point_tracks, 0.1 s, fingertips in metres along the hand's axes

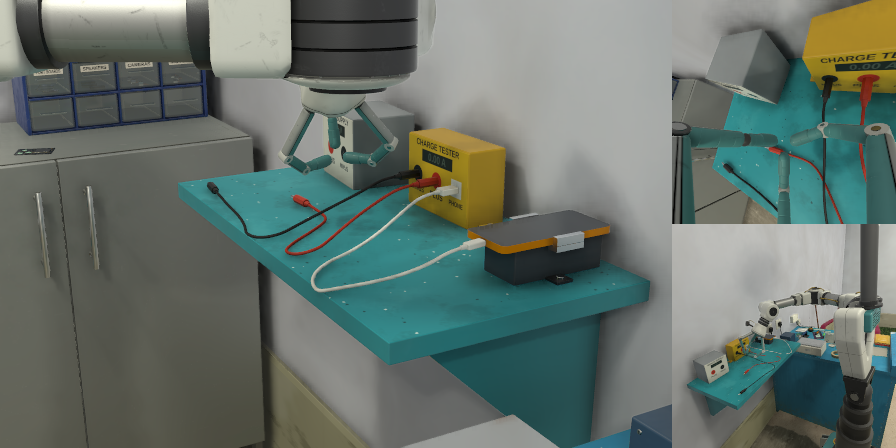R 2 -78 1252, 4 56 83, 12 82 -56, 19, tips 0 -16 167, 14 8 167, -14 8 167. Camera 375, -1 -95 -31
0: (332.4, 106.4, 1.153)
1: (334.8, 154.2, 1.263)
2: (338.2, 176.7, 1.241)
3 thumb: (0.000, -0.016, 0.167)
4 index: (0.014, 0.008, 0.167)
5 middle: (-0.014, 0.008, 0.167)

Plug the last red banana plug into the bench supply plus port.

0: (334.3, 107.4, 1.158)
1: (321.6, 157.9, 1.264)
2: (329.0, 179.6, 1.243)
3 thumb: (0.000, -0.015, 0.167)
4 index: (0.014, 0.007, 0.167)
5 middle: (-0.013, 0.007, 0.167)
